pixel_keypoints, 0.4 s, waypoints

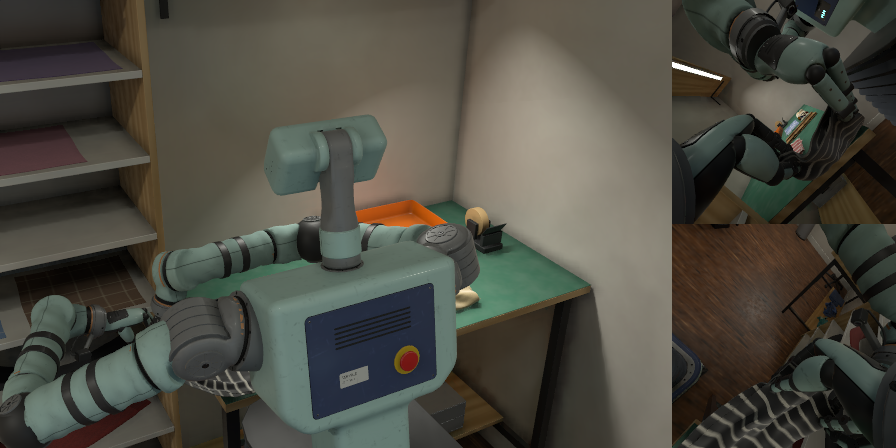R -322 276 1474, 27 78 56, -84 48 -26, 0, tips 12 35 106, 17 45 106, 4 44 106. L -369 237 1542, 45 65 61, -75 64 -13, 0, tips 14 -26 104, 18 -38 104, 3 -37 105. Base. Camera 1013, 2 -90 -44

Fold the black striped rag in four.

R337618510354690504344696503t503523491i499485494m500493497 L302595506328659503337650504t501484495i497509495m501504497 B500500500
